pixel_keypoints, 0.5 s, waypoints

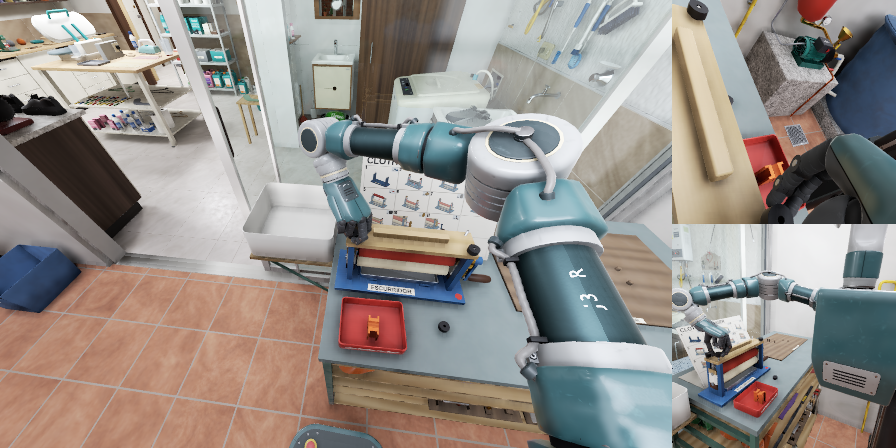R 41 20 551, -1 69 72, 56 60 -56, 18, tips 15 29 124, 24 61 125, 6 62 125, -10 43 56, -22 42 51. Base. Camera 623, 0 -69 -72

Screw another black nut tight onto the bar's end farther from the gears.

R520452505513508497519517512t501512497i499495498m500494498r500499500l500500500 B500500500
